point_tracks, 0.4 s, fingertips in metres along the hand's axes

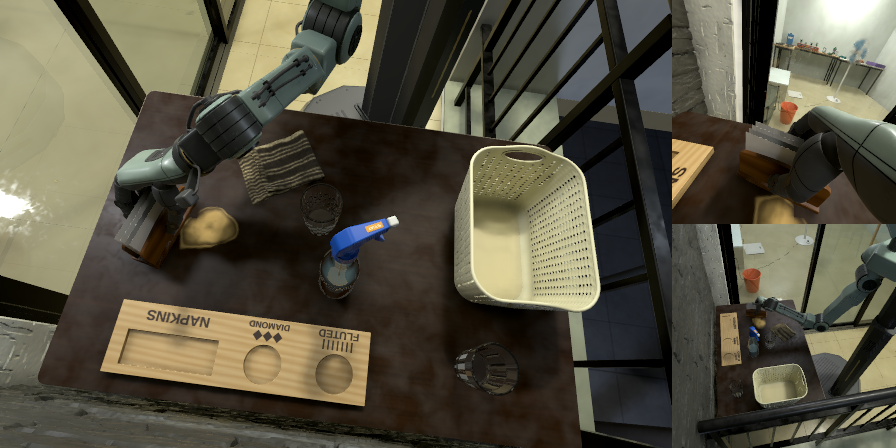R -321 -7 652, -24 66 71, -94 -34 -1, 36, tips 20 27 148, 27 82 150, 5 81 150, -16 80 146. Base. Camera 1401, 6 -36 -93
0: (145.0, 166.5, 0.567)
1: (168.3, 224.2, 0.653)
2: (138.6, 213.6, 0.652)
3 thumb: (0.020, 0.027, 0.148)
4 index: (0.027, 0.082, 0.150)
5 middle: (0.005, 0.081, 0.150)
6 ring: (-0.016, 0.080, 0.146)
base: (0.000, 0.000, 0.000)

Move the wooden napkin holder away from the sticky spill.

0: (143.3, 164.3, 0.562)
1: (162.9, 221.4, 0.647)
2: (141.1, 213.6, 0.647)
3 thumb: (0.021, 0.047, 0.143)
4 index: (0.027, 0.071, 0.147)
5 middle: (0.005, 0.074, 0.148)
6 ring: (-0.016, 0.077, 0.145)
